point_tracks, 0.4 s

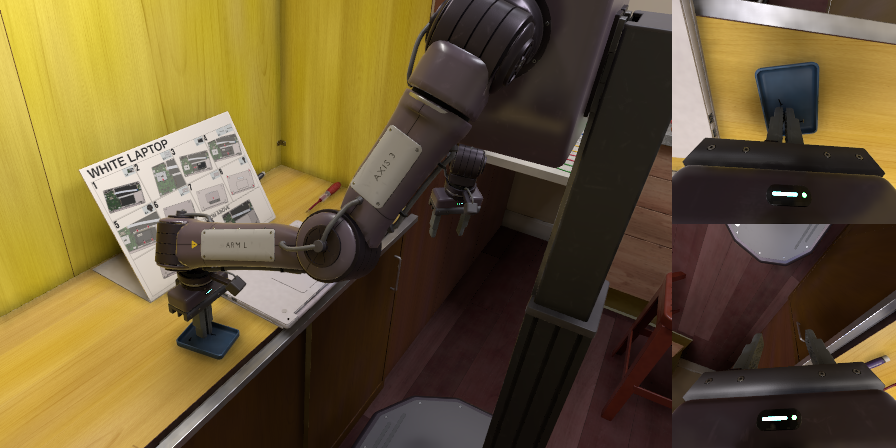R 273 16 1277, -8 74 67, -98 6 -18, 60. L -257 204 1007, -5 84 54, -53 44 -73, 3. Base. Camera 1501, 5 -84 -54
0: (457.1, 191.5, 1.197)
1: (461.0, 228.5, 1.284)
2: (430.2, 230.5, 1.270)
10: (197.1, 279.8, 0.943)
11: (198.6, 331.7, 0.999)
12: (207.2, 324.7, 1.016)
base: (0.000, 0.000, 0.000)

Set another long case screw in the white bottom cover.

0: (457.2, 191.5, 1.197)
1: (461.0, 228.5, 1.284)
2: (430.3, 230.4, 1.270)
10: (198.0, 274.5, 0.932)
11: (200.0, 326.7, 0.989)
12: (207.4, 320.7, 1.004)
